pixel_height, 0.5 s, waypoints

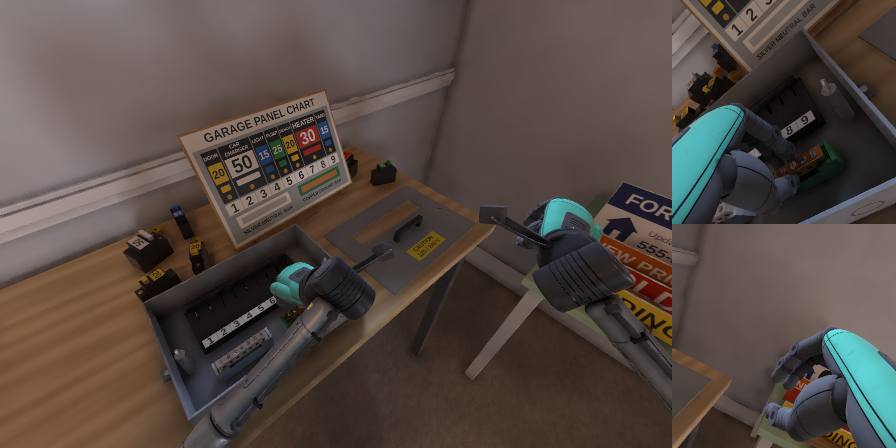R 334 351 362, 14 83 54, 62 -50 60, 20, tips 15 29 124, 24 64 125, 6 65 126, -10 40 66, -21 39 60. L -55 490 308, -4 100 4, 66 6 -75, 5, tips 14 -34 124, 24 -54 125, 5 -55 125, -10 -43 56, -22 -42 51. Base. Camera 534, 0 68 74, 100 -1 0

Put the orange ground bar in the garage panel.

R527230183500500500499t500500500i500500500m500500500r500500500l501500499 L304301048498500501495t503476491i497512495m500511494r500500500l500500500 B500500500
